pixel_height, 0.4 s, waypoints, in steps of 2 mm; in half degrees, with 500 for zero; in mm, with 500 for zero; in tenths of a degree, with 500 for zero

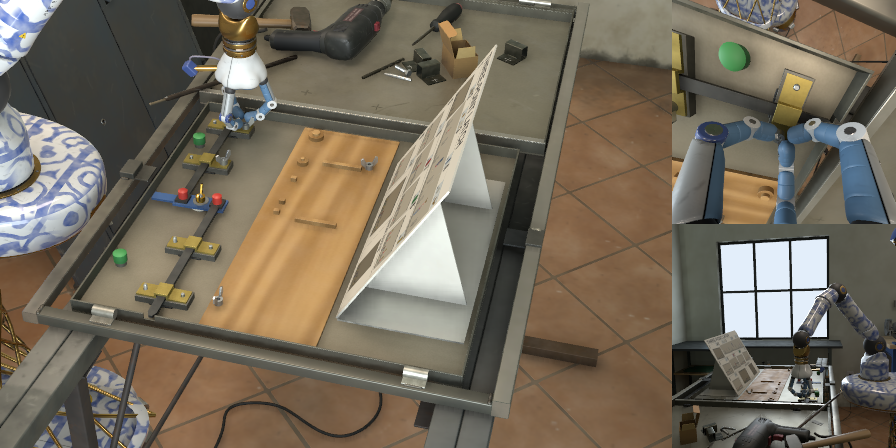R -157 1100 1746, 0 100 0, 46 0 89, 11, tips 0 -17 133, 11 7 131, -7 8 129. Base. Camera 2024, 1 61 80, 100 -1 0

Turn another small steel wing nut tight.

R244122462500544500503t500502499i501501500m495500502 B500500500
